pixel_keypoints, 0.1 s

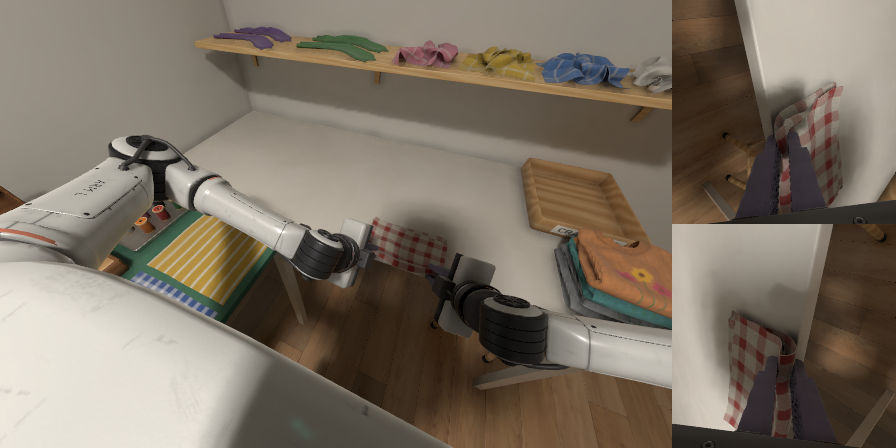R 230 115 529, 7 -4 100, -30 95 6, 15. L 91 69 569, 45 9 89, 31 -95 -6, 10. Base. Head 24 49. Camera 1279, 0 -65 -76

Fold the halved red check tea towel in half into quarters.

R619597500598564500594580500 L516541500535534501533546500
